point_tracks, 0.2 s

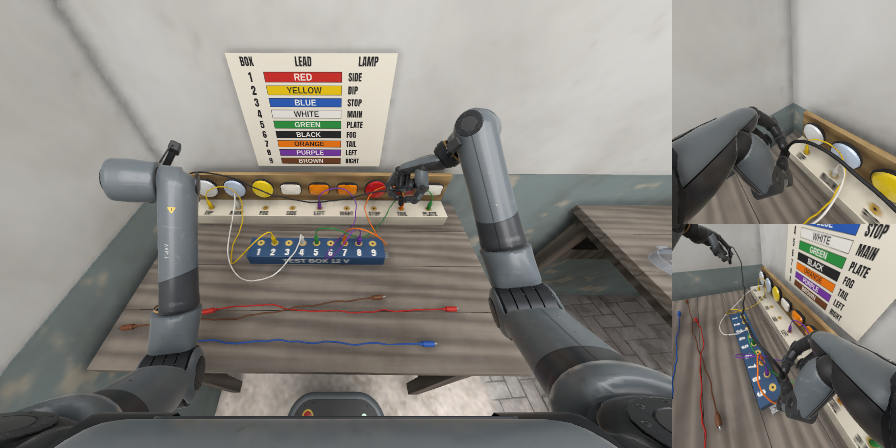R 169 -58 584, -23 91 35, -68 -41 61, 0, tips 15 35 107, 25 58 109, 6 45 63, -14 43 56. L -402 -85 604, 20 20 96, 92 31 -25, 0, tips 16 -35 107, 25 -59 109, 6 -45 64, -14 -43 56. Base. Head 0 49. Camera 631, 0 -66 -75
0: (416.5, 153.6, 0.542)
1: (403.3, 202.0, 0.578)
2: (396.7, 199.3, 0.590)
3: (0.015, 0.035, 0.107)
4: (0.025, 0.058, 0.109)
5: (0.006, 0.045, 0.063)
6: (-0.014, 0.043, 0.056)
10: (138.8, 172.9, 0.488)
11: (187.9, 192.2, 0.601)
12: (182.2, 190.1, 0.606)
13: (0.016, -0.035, 0.107)
14: (0.025, -0.059, 0.109)
15: (0.006, -0.045, 0.064)
16: (-0.014, -0.043, 0.056)
base: (0.000, 0.000, 0.000)
head: (0.000, 0.850)

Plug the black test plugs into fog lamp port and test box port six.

0: (412.1, 146.6, 0.575)
1: (397.5, 192.5, 0.598)
2: (390.9, 190.1, 0.609)
3: (0.022, 0.055, 0.095)
4: (0.024, 0.037, 0.093)
6: (-0.013, 0.043, 0.056)
10: (145.3, 167.8, 0.508)
11: (194.5, 181.8, 0.621)
12: (188.8, 180.8, 0.627)
13: (0.021, -0.056, 0.095)
14: (0.023, -0.038, 0.094)
16: (-0.013, -0.043, 0.057)
head: (0.002, 0.850)
